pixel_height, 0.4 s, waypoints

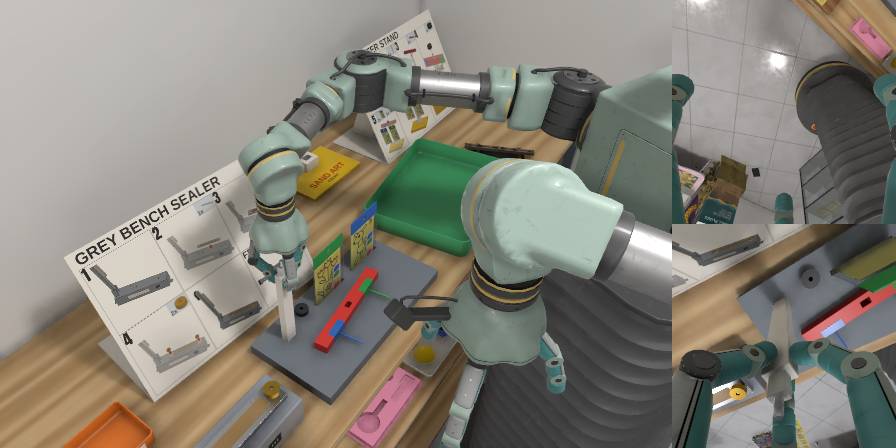R -100 707 671, 0 100 0, 99 0 -11, 13, tips 0 -15 145, 12 6 145, -13 7 145. L 142 520 336, 0 100 0, -50 0 86, 142, tips 0 82 147, 71 -41 147, -71 -41 147. Base. Camera 892, -1 66 75, 100 1 0

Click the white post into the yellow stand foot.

R283250234500500500498t500522487i474485480m527483479 L477383372500500500500 B500500500
